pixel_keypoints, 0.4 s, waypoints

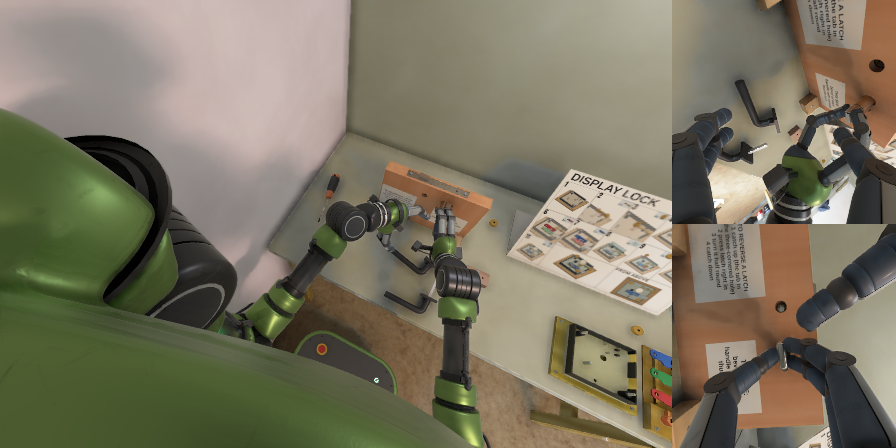R 297 -29 780, 13 -87 48, 0 -48 -88, 3, tips 0 -12 145, 12 7 146, -12 9 147. L 196 20 762, 54 32 78, 73 -64 -25, 111, tips 0 65 146, 12 -64 146, -12 -64 147. Base. Camera 825, 0 -48 -88

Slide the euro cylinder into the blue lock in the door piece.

R607537505603482500605477510t500515494i500490496m500488495 L553487500590485498550532501t500500500i500500500m500500500 B500500500
